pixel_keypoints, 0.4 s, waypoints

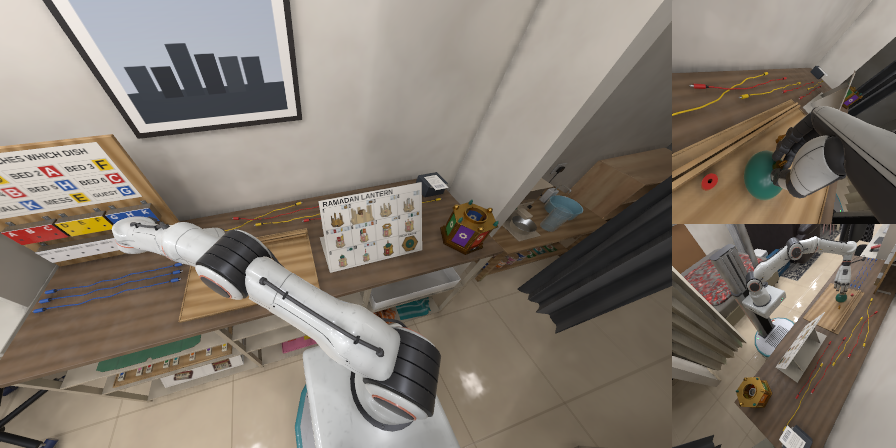R -431 126 857, 3 66 75, 82 -44 35, 10, tips 21 45 177, 34 78 178, 9 75 178, -14 57 94, -30 56 84. Base. Head -15 48. Camera 1596, 0 -67 -74

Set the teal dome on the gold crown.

R373517493384549496389545492t502520494i498492497m499493496r500500496l501500496 B500500500 E500500
